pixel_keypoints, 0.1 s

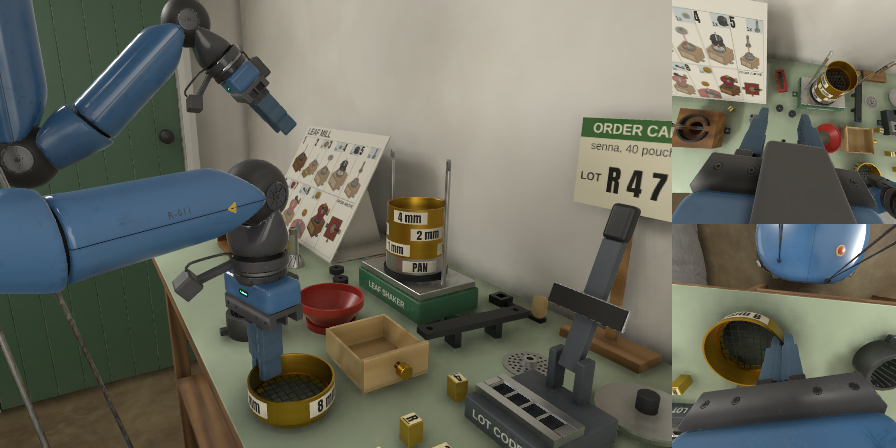R -87 179 605, 2 96 27, -69 -18 70, 4. L -96 -180 861, 63 63 45, 39 25 -89, 44. Base. Camera 361, -2 -96 -27

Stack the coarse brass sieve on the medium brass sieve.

R425567496435705499426696494 L397273500 B500500500
